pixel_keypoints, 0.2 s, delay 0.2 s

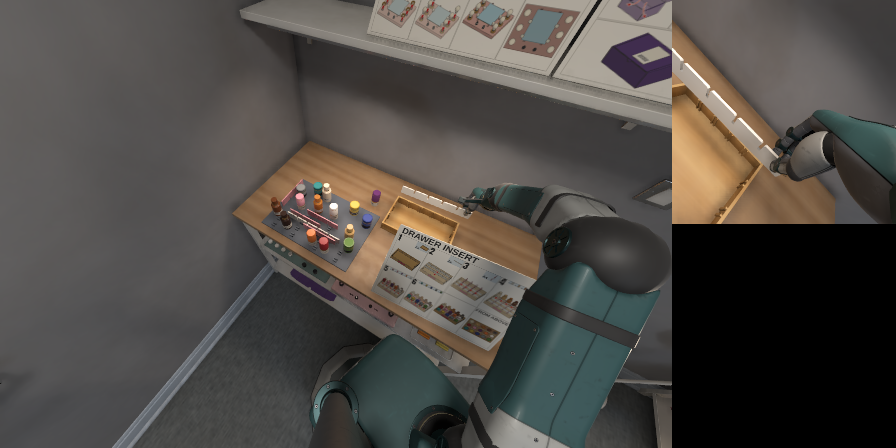R 480 -48 819, 0 55 84, 43 -76 49, 0, tips 16 39 125, 25 54 125, 7 52 125. Base. Head 53 58. Camera 851, 0 -54 -84

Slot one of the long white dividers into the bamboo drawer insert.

R645449512627484511628479511t500517494i497493497m499492496 B500500500 E500500
